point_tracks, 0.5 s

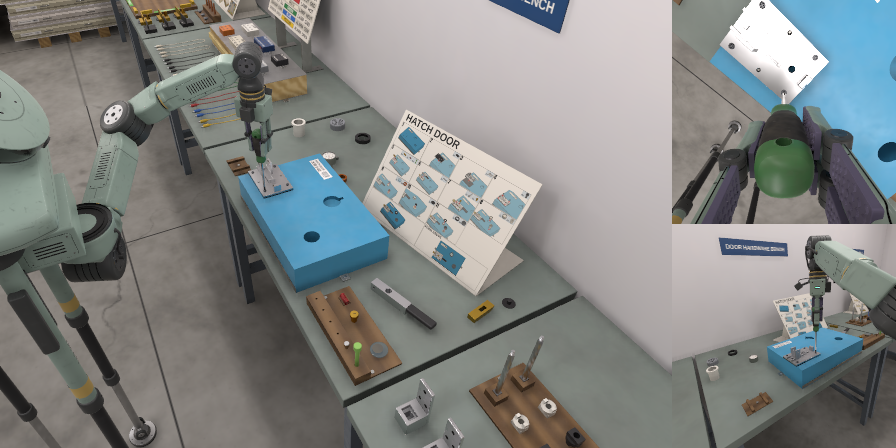R -211 -215 1409, 1 74 67, 93 24 -28, 30. Base. Camera 1042, 0 -74 -67
0: (252.9, 105.4, 1.329)
1: (249.9, 142.8, 1.416)
2: (266.1, 146.4, 1.402)
base: (0.000, 0.000, 0.000)

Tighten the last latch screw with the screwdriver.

0: (253.1, 105.2, 1.331)
1: (258.4, 142.3, 1.419)
2: (257.5, 146.6, 1.404)
